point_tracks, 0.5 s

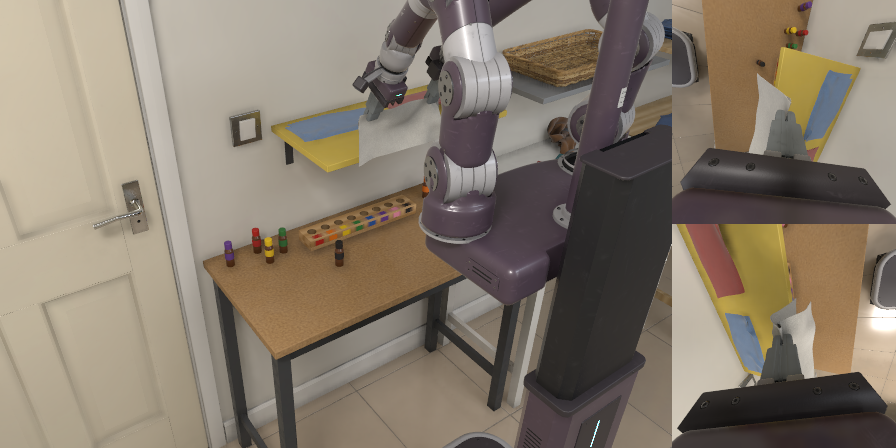R 232 -307 1480, -25 54 81, 49 79 -37, 2. L 82 -252 1399, -24 54 81, -50 -78 37, 2. Base. Camera 1027, -2 -84 -54
0: (450.9, 58.4, 1.383)
1: (428.4, 92.6, 1.484)
2: (433.4, 99.0, 1.476)
10: (387.1, 73.9, 1.302)
11: (368.3, 109.1, 1.403)
12: (373.2, 116.0, 1.395)
base: (0.000, 0.000, 0.000)

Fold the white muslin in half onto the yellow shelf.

0: (451.0, 56.1, 1.382)
1: (428.7, 90.8, 1.482)
2: (433.2, 96.7, 1.475)
10: (386.6, 71.8, 1.301)
11: (367.9, 107.4, 1.402)
12: (372.5, 113.7, 1.394)
